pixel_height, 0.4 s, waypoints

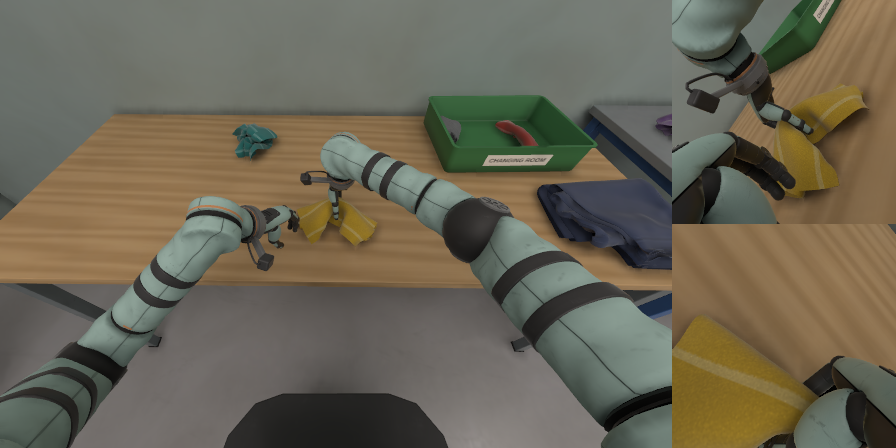R 0 516 443, 0 91 -42, 0 42 91, 1, tips 11 28 105, 18 42 105, 4 43 106. L -108 455 327, 7 99 12, -49 14 -86, 34, tips 13 -16 104, 17 -62 105, 3 -63 105. Base. Head 0 43. Camera 542, 0 78 62, 100 0 0

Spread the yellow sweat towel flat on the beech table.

R335213026504500500525t501484500i500523501m499520500 L286235086500500500501t501500499i500500500m500500500 B500500500
